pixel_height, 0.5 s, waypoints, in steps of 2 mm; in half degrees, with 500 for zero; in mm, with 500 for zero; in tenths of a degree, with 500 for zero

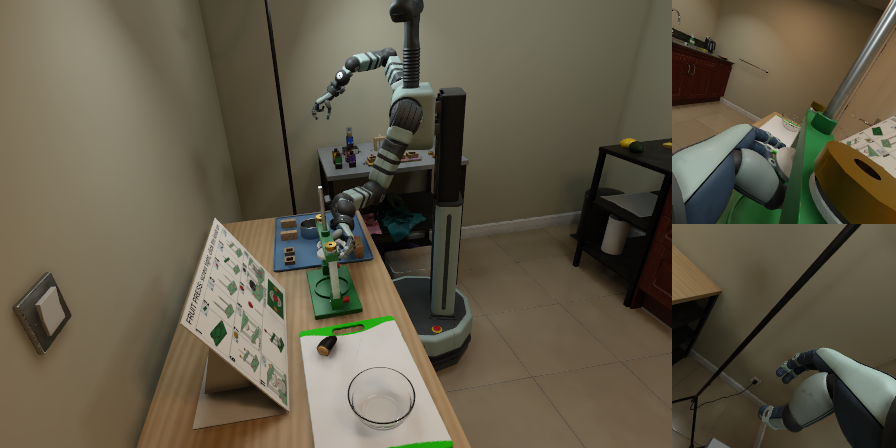R -94 375 1892, -7 99 -9, -100 -7 -1, 40, tips 12 13 104, 20 66 105, 6 66 105, -8 34 55. L -56 555 927, -65 28 -71, -74 0 68, 41, tips 10 -3 105, 13 -77 106, 5 -36 60, -9 -34 54. Base. Camera 1529, -3 45 89, 100 7 0

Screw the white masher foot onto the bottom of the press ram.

R321116577500500500499t500500500i500500500m500501500r500500500 L330252486501500500506t503505499i500497500m500500503r500501502 B500500500
